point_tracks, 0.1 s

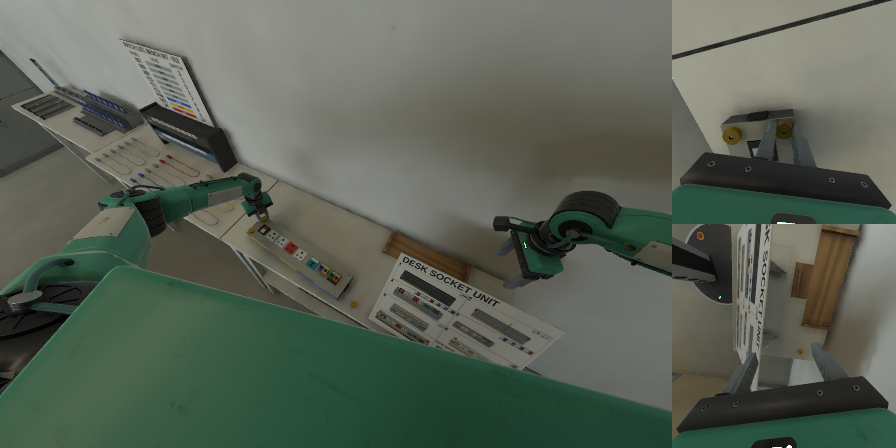R 418 108 550, 0 57 82, 20 -81 56, 79. L -321 -27 993, 0 57 82, 80 -49 35, 22. Base. Head 14 55. Camera 856, 0 -57 -82
0: (542.0, 242.4, 0.452)
1: (509.9, 286.2, 0.523)
2: (500.7, 249.3, 0.578)
10: (254.6, 198.9, 0.895)
11: (266.9, 214.5, 1.001)
12: (258.2, 219.2, 0.986)
base: (0.000, 0.000, 0.000)
head: (0.246, 0.962)

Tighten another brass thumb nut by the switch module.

0: (542.0, 242.4, 0.452)
1: (509.9, 286.1, 0.523)
2: (500.7, 249.3, 0.578)
10: (254.6, 198.9, 0.895)
11: (265.9, 215.1, 0.999)
12: (259.2, 218.6, 0.988)
